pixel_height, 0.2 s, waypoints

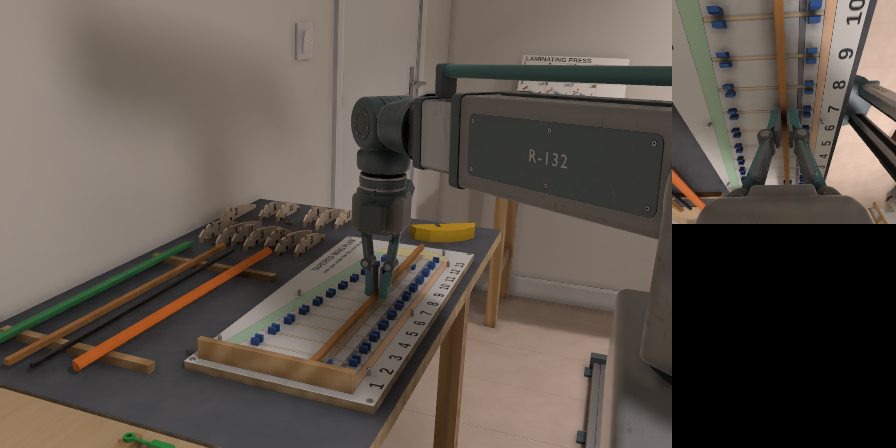R 67 356 880, 0 100 0, 92 0 -38, 7. Camera 397, 1 29 96, 100 -2 0

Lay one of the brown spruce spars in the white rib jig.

R377291031500500500493
